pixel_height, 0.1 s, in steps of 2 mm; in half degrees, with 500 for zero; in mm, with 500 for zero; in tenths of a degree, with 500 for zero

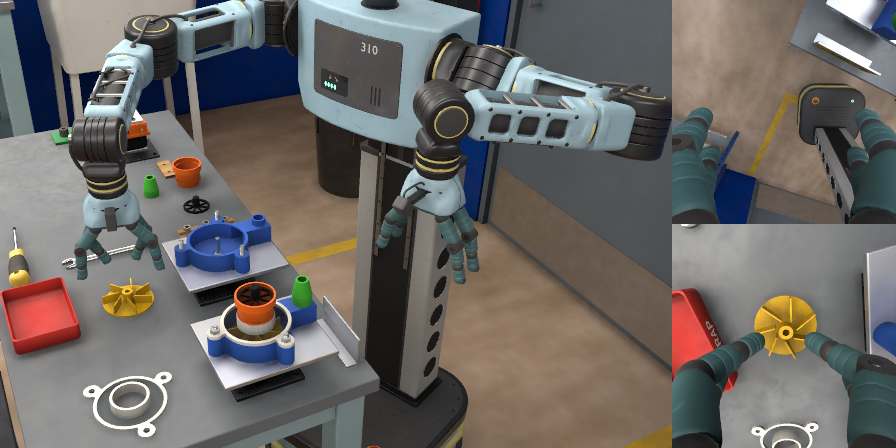R -328 745 1029, 1 100 0, 97 -2 23, 31, tips 19 -23 131, 19 25 131, -19 61 131, -19 -60 131. L 151 637 922, 0 100 0, -78 0 63, 112, tips 19 66 131, 19 -66 131, -19 -66 131, -19 66 131. Base. Camera 1682, 2 54 84, 100 -3 0

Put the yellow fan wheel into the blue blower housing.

R120271457500500501479t500506498i500490497m500484502r500515501 L426250523 B500500500
